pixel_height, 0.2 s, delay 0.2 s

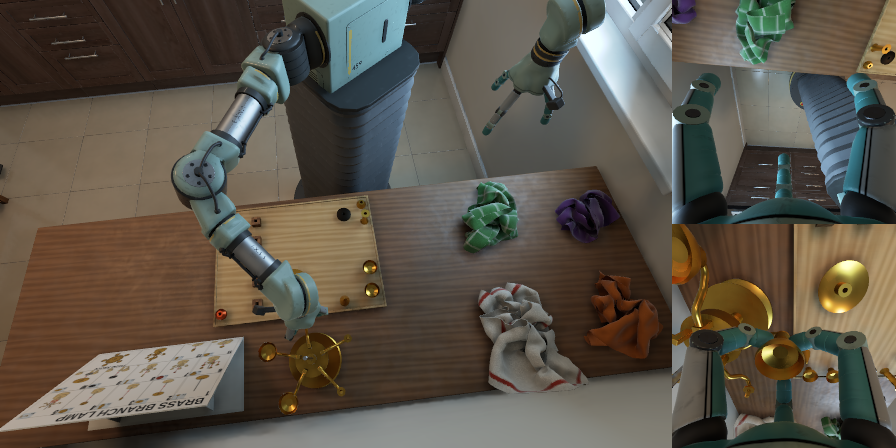R -104 852 112, -5 100 -2, 43 4 90, 17, tips 0 -21 132, 12 7 131, -13 7 131. L 401 614 553, 0 100 0, -75 0 -66, 142, tips 0 82 147, 71 -41 147, -71 -41 147. Base. Camera 1010, -2 92 39, 100 2 0

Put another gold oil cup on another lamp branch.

R302315158500500500541t500485507i521512507m481511507 L509110396500500500500
